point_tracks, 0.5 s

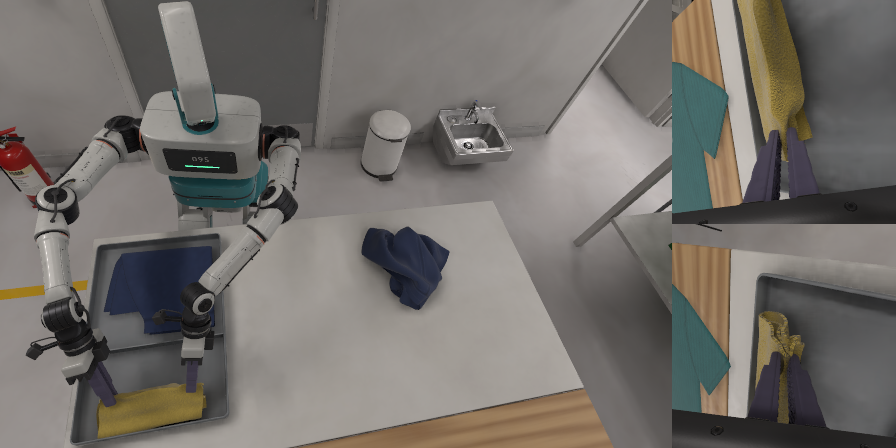R -555 428 1006, 17 89 43, -21 -39 90, 9. L -369 410 1044, -18 92 36, -21 -39 90, 9. Base. Camera 1194, 11 -55 -83
0: (88.6, 360.8, 0.955)
1: (107.9, 401.7, 0.993)
2: (111.3, 392.5, 1.019)
10: (193.3, 345.7, 1.001)
11: (191.2, 379.7, 1.057)
12: (190.0, 388.0, 1.031)
base: (0.000, 0.000, 0.000)

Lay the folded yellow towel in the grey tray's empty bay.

0: (93.5, 353.1, 0.987)
1: (114.0, 387.4, 1.043)
2: (116.3, 378.8, 1.064)
10: (194.6, 338.8, 1.032)
11: (192.9, 366.9, 1.101)
12: (192.2, 374.5, 1.081)
